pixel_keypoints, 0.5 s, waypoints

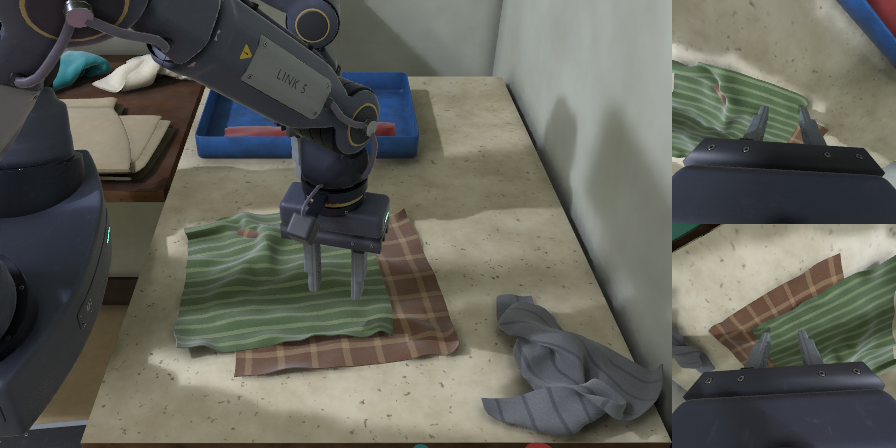R 0 68 807, 1 79 61, -97 -15 21, 40. L -26 -85 1011, 1 81 59, 86 -31 41, 44. Base. Camera 611, 0 -81 -59

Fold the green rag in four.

R543465537565584542516592519 L509311517530417508488426524
